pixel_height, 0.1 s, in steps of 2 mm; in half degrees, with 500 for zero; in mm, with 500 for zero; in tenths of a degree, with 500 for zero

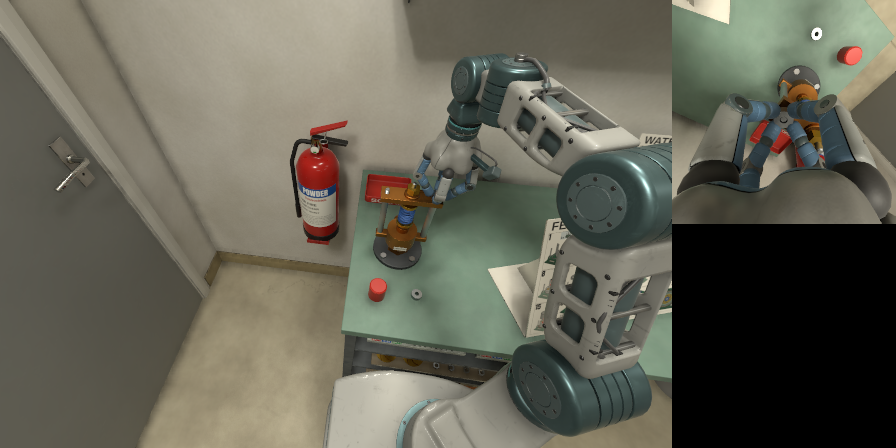R 236 496 497, 0 100 0, -95 0 33, 19, tips 0 -20 156, 19 0 156, 0 19 156, -19 0 157. Base. Camera 1560, 0 78 63, 100 0 0

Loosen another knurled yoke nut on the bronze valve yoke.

R438191532500440500485t500527483i459500469m500460469r541500469 B500500500
